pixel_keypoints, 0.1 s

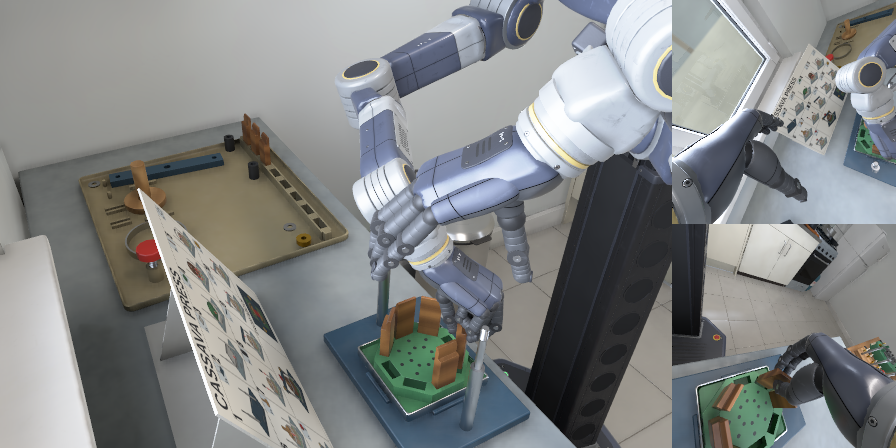R 177 142 822, 0 81 59, 95 17 -24, 9, tips 15 33 124, 23 57 125, 6 57 125, -10 43 56, -22 42 51. L 102 32 522, 1 81 59, 97 13 -19, 96, tips 15 12 123, 21 -106 124, 4 -106 125, -13 -107 122, -28 -104 102. Base. Camera 725, -1 -81 -59

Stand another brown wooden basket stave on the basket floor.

R640552503620651501635655504t500514496i499493498m500491496r500500500l500500500 B500500500
